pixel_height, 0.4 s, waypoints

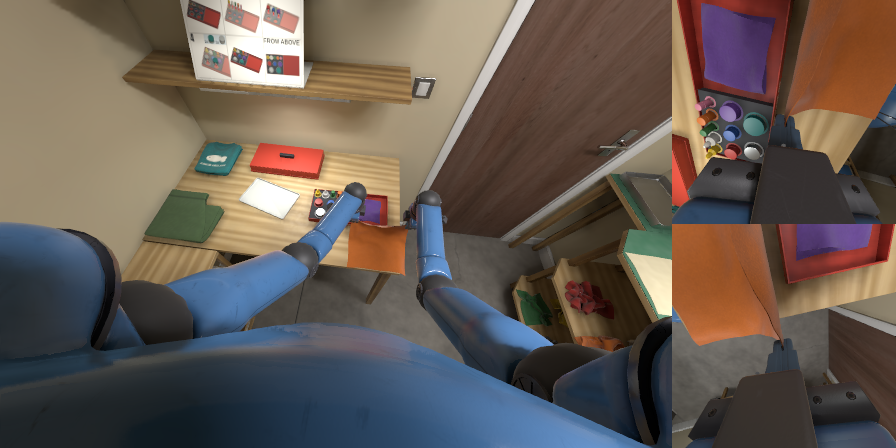R 310 825 472, 2 99 14, 13 -15 98, 2. L 70 823 506, 2 99 15, -13 15 -98, 2. Base. Camera 936, 0 86 50, 100 0 0

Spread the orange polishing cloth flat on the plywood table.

R409232111508500499498 L351225113508500499498 B500500500
